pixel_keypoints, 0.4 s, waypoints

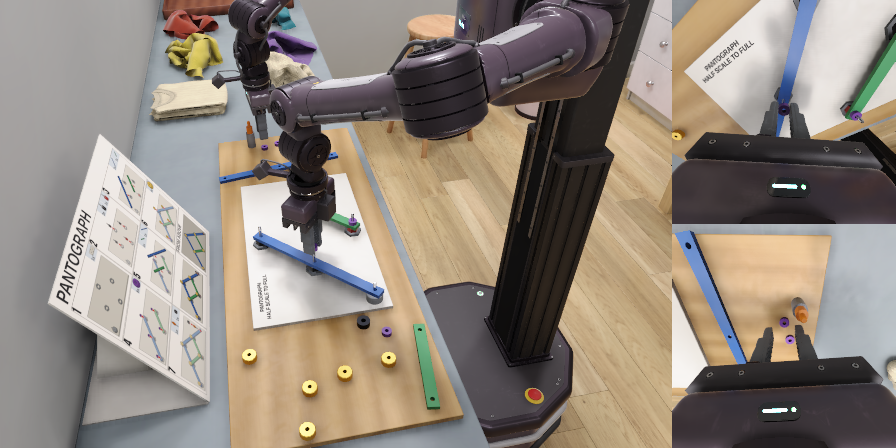R -186 -234 1395, 3 78 63, -28 -60 75, 31. L -43 36 1025, 3 77 63, 45 -58 68, 16. Base. Camera 1541, -3 -77 -63

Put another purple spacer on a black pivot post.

R420294500 L472451500478524495473534505 B500500500
